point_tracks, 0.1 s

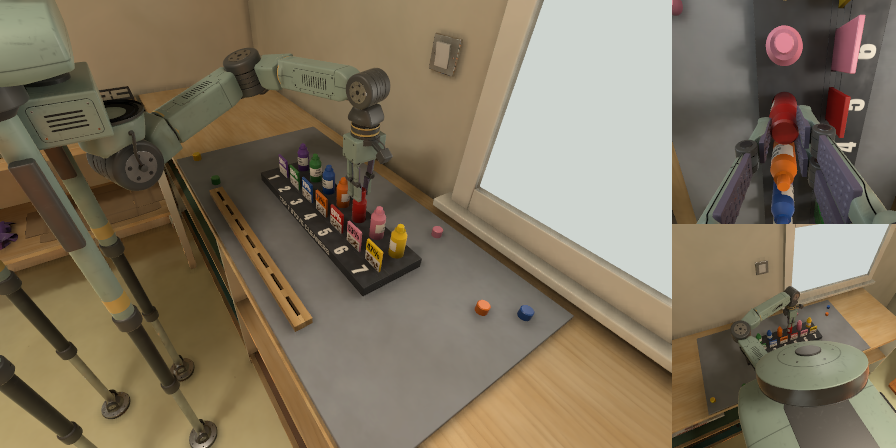R 62 -87 847, -1 77 64, -84 34 -42, 25. Base. Camera 606, 2 -77 -64
0: (363.1, 144.1, 0.770)
1: (367.0, 185.6, 0.857)
2: (352.5, 191.0, 0.838)
base: (0.000, 0.000, 0.000)

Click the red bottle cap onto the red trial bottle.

0: (363.0, 149.5, 0.779)
1: (365.3, 190.6, 0.864)
2: (353.6, 194.9, 0.848)
